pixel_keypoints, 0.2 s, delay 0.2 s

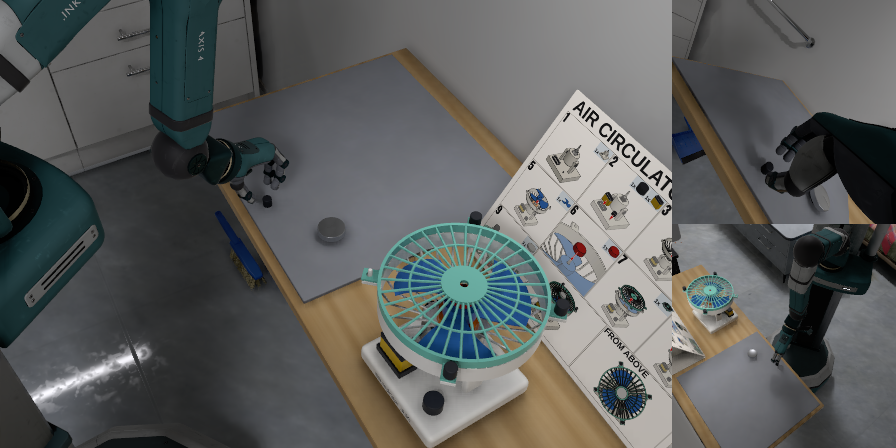R -124 -59 1216, 10 57 81, 67 -64 37, 28, tips 15 25 124, 21 68 125, 4 68 125. Base. Camera 926, -1 -66 -75

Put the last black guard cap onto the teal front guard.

R414379516417466513439436515t500500500i500500500 B500500500
